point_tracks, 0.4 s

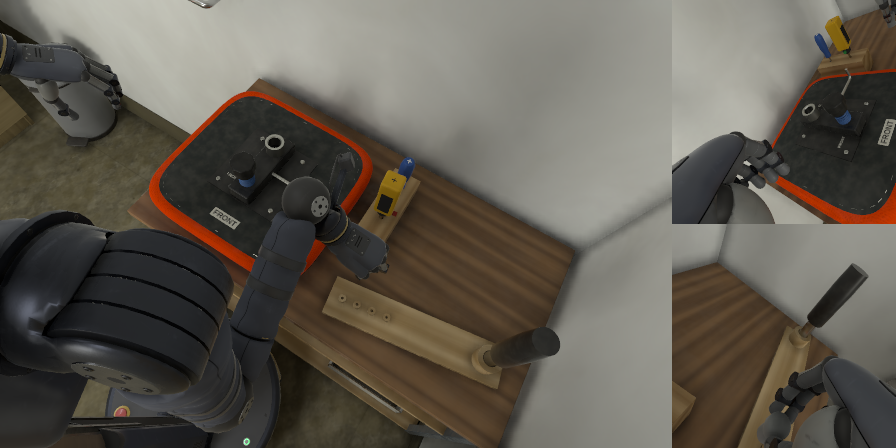R 53 65 784, -1 35 94, 89 43 -15, 17, tips 15 30 124, 25 62 125, 6 62 125, -10 42 56, -22 42 51. L -439 -211 737, 3 39 92, -93 35 -11, 61, tips 15 -9 125, 21 -85 126, 4 -85 125, -12 -86 122, -27 -88 109. Base. Camera 902, 6 -43 -90
0: (368.1, 237.4, 0.671)
1: (353.9, 252.7, 0.786)
2: (371.3, 261.2, 0.781)
3: (0.015, 0.030, 0.124)
4: (0.025, 0.062, 0.125)
5: (0.006, 0.062, 0.125)
6: (-0.010, 0.042, 0.056)
7: (-0.022, 0.042, 0.051)
10: (46.8, 55.5, 0.627)
11: (69.8, 113.6, 0.733)
12: (114.5, 99.3, 0.742)
13: (0.015, -0.009, 0.125)
14: (0.021, -0.085, 0.126)
15: (0.004, -0.085, 0.125)
16: (-0.012, -0.086, 0.122)
17: (-0.027, -0.088, 0.109)
base: (0.000, 0.000, 0.000)

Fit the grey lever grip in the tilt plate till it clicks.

0: (356.5, 215.6, 0.670)
1: (344.7, 236.7, 0.783)
2: (356.3, 238.7, 0.783)
3: (0.018, 0.056, 0.114)
4: (0.021, 0.047, 0.120)
5: (0.005, 0.049, 0.119)
6: (-0.010, 0.043, 0.055)
7: (-0.021, 0.041, 0.052)
10: (46.9, 55.4, 0.627)
11: (69.9, 113.5, 0.732)
12: (114.7, 99.2, 0.742)
14: (0.021, -0.086, 0.126)
